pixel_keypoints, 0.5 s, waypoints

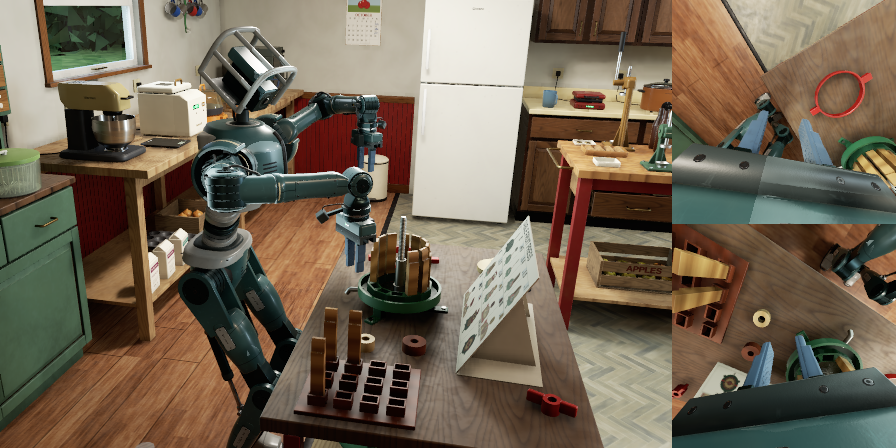R 46 98 1500, -1 94 35, -51 -31 80, 32. L 101 -195 2082, -2 94 33, 60 28 -75, 44. Base. Camera 799, 2 -94 -34

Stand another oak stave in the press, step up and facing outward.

R501524421499606419500591426 L530361500
